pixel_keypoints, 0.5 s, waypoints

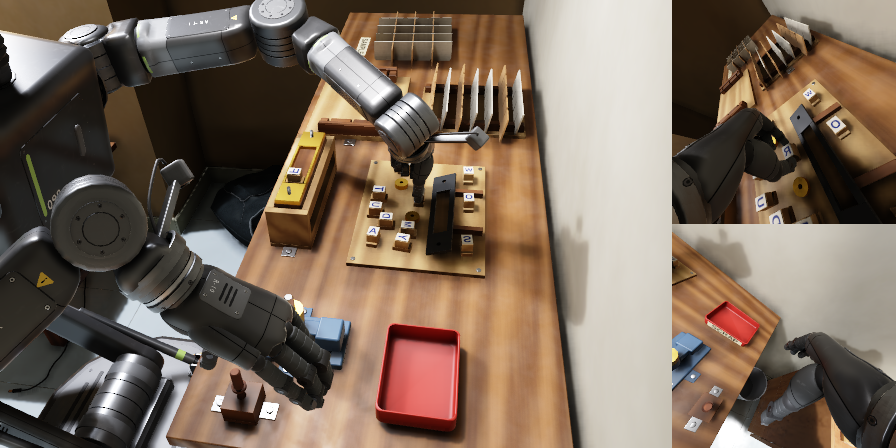R -72 143 585, 6 75 66, 98 8 -18, 96, tips 15 -12 123, 21 106 124, 4 106 125, -13 107 122, -28 104 102. L 147 -61 1037, 5 75 66, -20 65 -73, 10, tips 15 -28 125, 16 -64 126, 6 -44 74, -10 -40 66, -22 -39 60. Base. Camera 1480, -6 -75 -66

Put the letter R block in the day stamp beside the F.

R409588500373701500484723500 L584363502581454506582444499t502482494i503519494m500500497r500500497l501499497 B500500500
